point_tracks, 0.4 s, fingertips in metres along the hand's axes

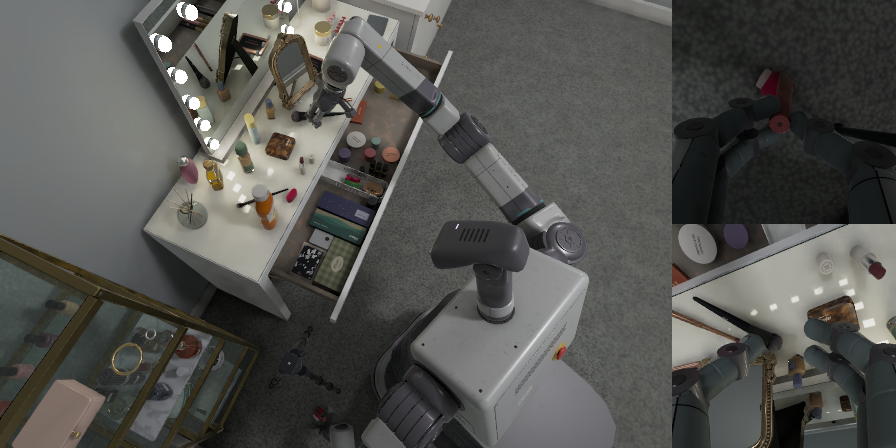R -38 -298 985, -22 19 96, -67 68 -29, 30, tips 0 -24 146, 12 23 146, -12 23 147. L -45 758 1408, -28 23 93, 19 -94 29, 4, tips 0 11 144, 12 -11 146, -12 -8 146. Camera 1727, 2 -38 -92
0: (330.4, 89.6, 0.870)
1: (327.4, 108.1, 0.992)
2: (314.9, 119.0, 0.978)
3 thumb: (0.000, -0.024, 0.146)
4 index: (0.012, 0.023, 0.146)
5 middle: (-0.012, 0.023, 0.147)
10: (331.8, 426.7, 1.296)
11: (323.9, 414.2, 1.411)
12: (322.8, 420.9, 1.404)
13 thumb: (0.000, 0.011, 0.144)
14 index: (0.012, -0.011, 0.146)
15 middle: (-0.012, -0.008, 0.146)

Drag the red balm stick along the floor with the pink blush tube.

0: (330.5, 89.6, 0.870)
1: (327.3, 108.2, 0.992)
2: (314.9, 119.0, 0.978)
10: (329.9, 425.9, 1.280)
11: (322.0, 414.1, 1.395)
12: (321.0, 419.8, 1.389)
13 thumb: (0.000, -0.007, 0.135)
14 index: (0.012, 0.007, 0.138)
15 middle: (-0.012, 0.005, 0.140)
